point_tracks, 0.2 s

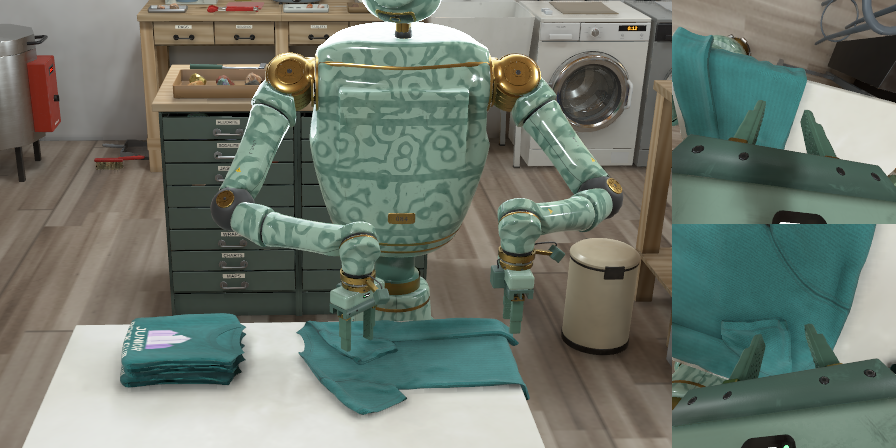R 43 231 1941, 0 92 39, -71 28 -65, 54. L 344 188 1885, 0 92 39, 5 39 -92, 48. Base. Camera 1803, 1 -92 -38
0: (356.7, 284.4, 1.894)
1: (368.7, 331.3, 1.965)
2: (343.3, 344.3, 1.917)
10: (515.0, 263.5, 1.838)
11: (514.6, 327.5, 1.854)
12: (507.0, 310.8, 1.916)
base: (0.000, 0.000, 0.000)

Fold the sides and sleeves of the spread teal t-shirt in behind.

0: (357.2, 285.8, 1.872)
1: (367.9, 332.5, 1.945)
2: (344.9, 346.9, 1.893)
10: (515.3, 266.6, 1.838)
11: (514.9, 330.6, 1.854)
12: (507.2, 313.8, 1.916)
